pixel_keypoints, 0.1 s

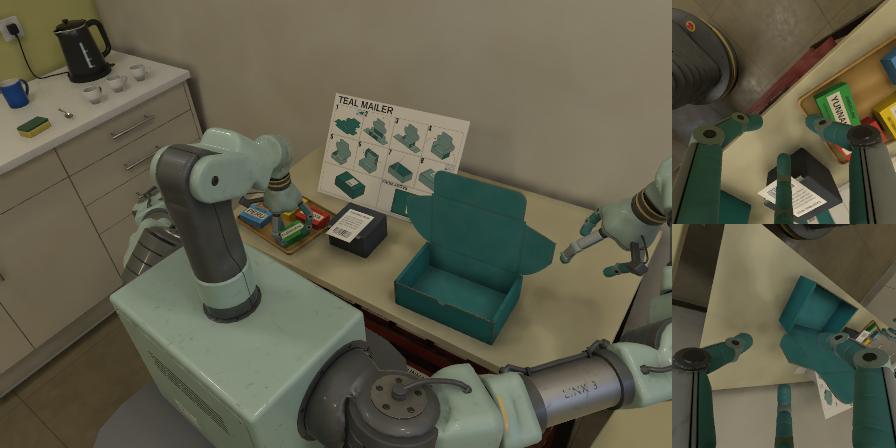R 462 53 968, -22 49 84, -72 -66 20, 80, tips 0 -48 147, 42 24 147, -42 24 147. L -118 21 1339, 10 77 64, -63 -45 64, 56, tips 0 36 147, 31 -18 147, -31 -18 147. Base. Camera 951, -11 -77 -63

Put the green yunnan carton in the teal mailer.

R796493500771568501729516499t500500500i500500500m499500500 L445454500444501500461521500t500500500i500499500m500500500 B520523495
